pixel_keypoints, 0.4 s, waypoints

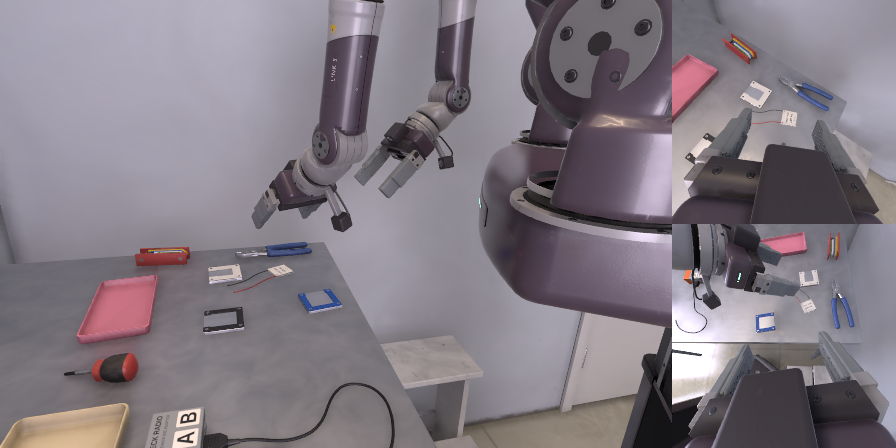R 74 -80 791, -66 75 -3, -39 -30 87, 94. L -99 -18 753, -47 44 77, 79 -19 59, 88. Camera 375, 1 -95 -32

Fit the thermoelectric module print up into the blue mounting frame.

R577368500 L473487604467520583429534602
